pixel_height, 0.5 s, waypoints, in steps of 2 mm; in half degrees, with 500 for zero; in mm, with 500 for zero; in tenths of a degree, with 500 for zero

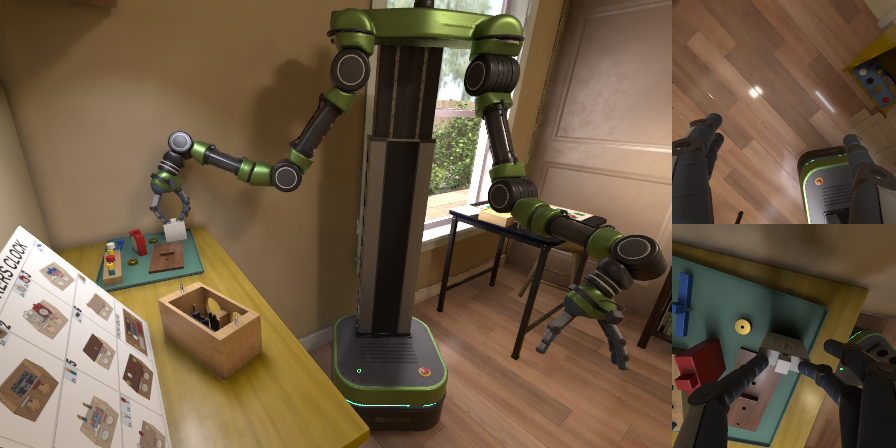R -530 353 994, 2 100 1, 62 -2 78, 45, tips 0 -26 147, 12 51 146, -12 22 147. L 548 486 554, -5 97 -22, -97 0 24, 126, tips 0 75 145, 12 -74 147, -12 -74 147. Base. Camera 1258, 1 34 94, 100 -3 0

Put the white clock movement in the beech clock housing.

R171216452500500500496t500505497i500500500m500500500 L579352386500500500500 B500500500
